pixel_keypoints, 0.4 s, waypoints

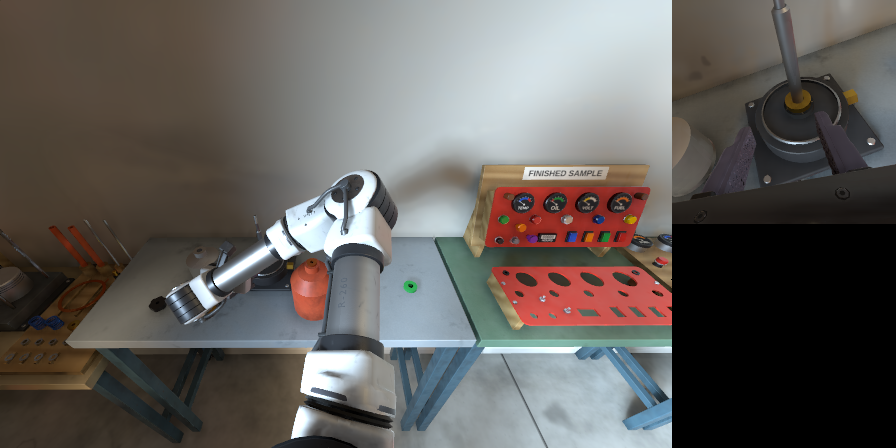R -237 112 711, 15 -14 98, 99 10 -13, 58. Base. Camera 1473, 0 -78 -63

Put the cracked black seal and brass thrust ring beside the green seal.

R408569591415547576441552577 B500500500
